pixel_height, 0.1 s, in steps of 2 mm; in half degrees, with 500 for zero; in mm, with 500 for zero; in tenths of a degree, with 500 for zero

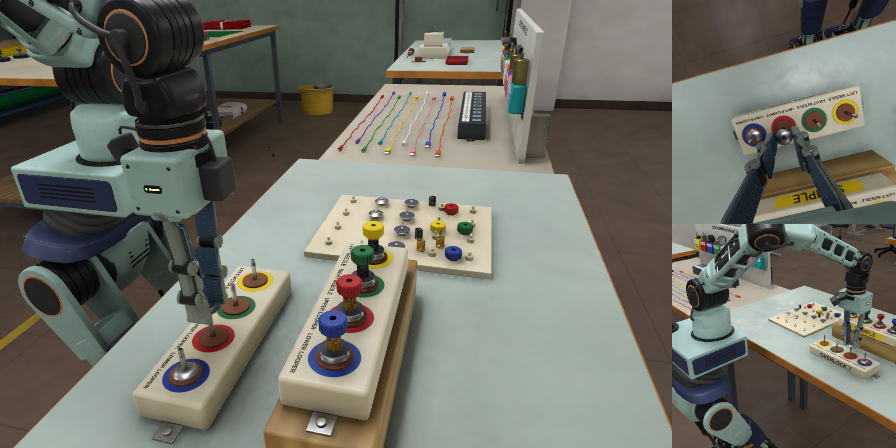R -160 319 453, 1 100 0, 26 0 97, 27. Base. Camera 1277, -2 46 89, 100 3 0

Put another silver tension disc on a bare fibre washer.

R205296478500500500496 B500500500
